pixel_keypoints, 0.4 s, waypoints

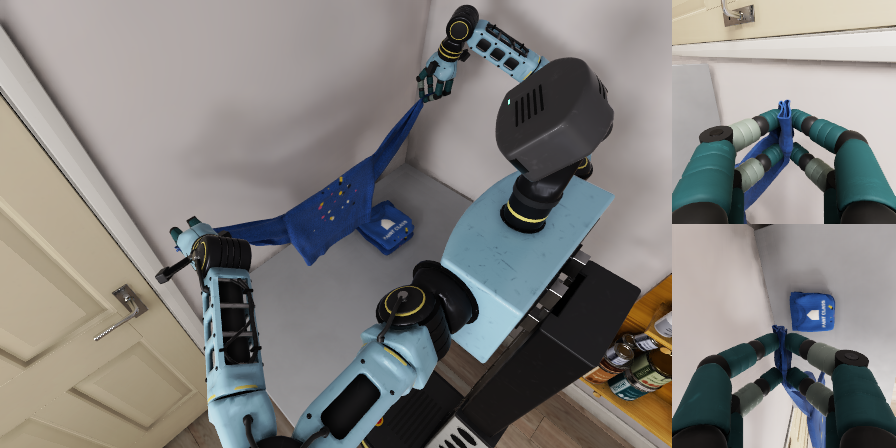R 277 -384 1089, -16 49 86, 53 77 -34, 2, tips 18 -11 129, 19 7 129, -19 9 129, -19 -8 129. L -294 36 743, -55 -8 83, -40 -84 -35, 0, tips 18 9 129, 19 -7 128, -19 -7 129, -19 10 131. Base. Camera 1146, -2 -65 -76

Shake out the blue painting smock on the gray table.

R609254499590304498593308501t500517491i500475484m500474484r500526484 L371537498354520500357529497t500482490i500526484m500525484r500470481 B500500500
